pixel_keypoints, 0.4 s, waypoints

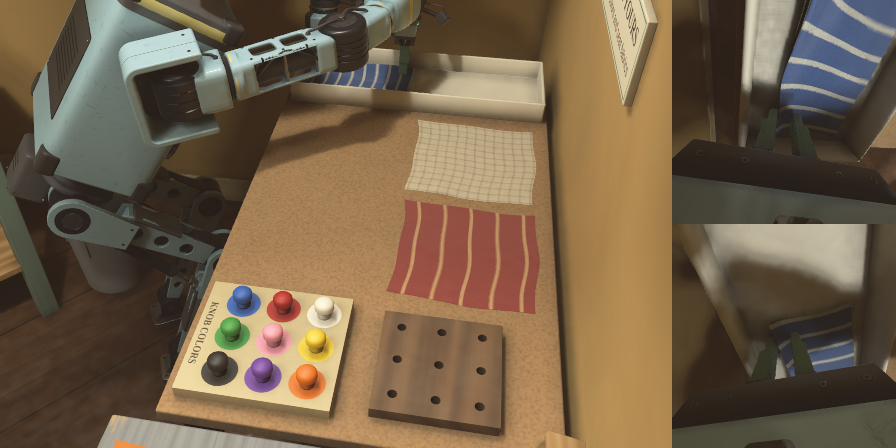R 163 -378 1740, -3 84 55, -17 54 -83, 21. L -28 -400 1766, -1 84 54, -19 53 -83, 19. Base. Camera 1730, -1 -74 -67

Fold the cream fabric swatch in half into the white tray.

R569190501567258502565270499 L488181500486258499489249502 B500500500
